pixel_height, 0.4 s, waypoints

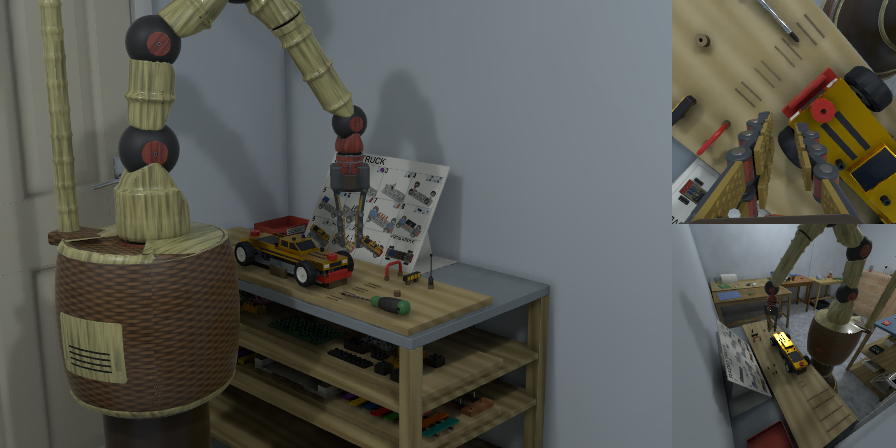R 26 565 2098, -1 100 -1, -100 -1 -2, 22. Camera 697, 0 25 97, 100 1 0

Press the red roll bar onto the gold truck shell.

R359238127501438500500
